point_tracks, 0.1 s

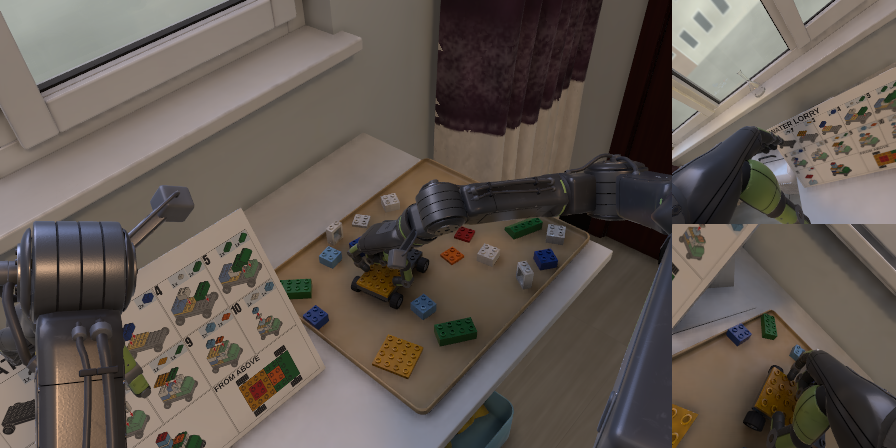R 81 96 1063, 10 73 67, -83 -31 47, 31, tips 16 16 108, 16 78 108, 6 45 63, -10 43 56, -22 42 51. L -232 133 583, 10 73 67, 84 30 -45, 96, tips 15 12 123, 21 -106 124, 4 -106 125, -13 -107 122, -28 -104 102. Base. Camera 835, -9 -73 -67
0: (377.2, 227.9, 0.982)
1: (393.3, 282.3, 1.051)
2: (368.6, 272.1, 1.074)
3: (0.016, 0.016, 0.108)
4: (0.016, 0.078, 0.108)
5: (0.006, 0.045, 0.063)
6: (-0.010, 0.043, 0.056)
7: (-0.022, 0.042, 0.051)
10: (44.4, 276.6, 0.502)
11: (137.7, 384.7, 0.557)
12: (58.9, 336.2, 0.609)
13: (0.015, 0.012, 0.123)
14: (0.021, -0.106, 0.124)
15: (0.004, -0.106, 0.125)
16: (-0.013, -0.107, 0.122)
17: (-0.028, -0.104, 0.102)
base: (0.000, 0.000, 0.000)

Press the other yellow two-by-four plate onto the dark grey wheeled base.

0: (377.3, 228.5, 0.982)
1: (389.8, 281.3, 1.054)
2: (372.3, 274.1, 1.071)
3: (0.016, 0.025, 0.106)
4: (0.017, 0.069, 0.105)
6: (-0.010, 0.044, 0.055)
7: (-0.021, 0.041, 0.051)
10: (44.7, 276.4, 0.502)
11: (137.9, 384.6, 0.557)
12: (59.0, 336.0, 0.609)
